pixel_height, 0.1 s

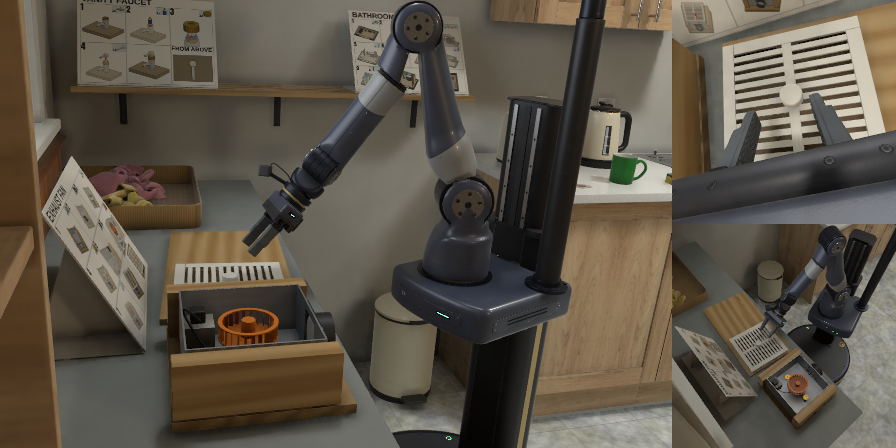R -151 475 1297, -63 75 -21, -31 0 95, 54. Base. Camera 593, 2 31 95, 100 -6 0

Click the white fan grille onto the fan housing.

R244255089501495498500 B500500500
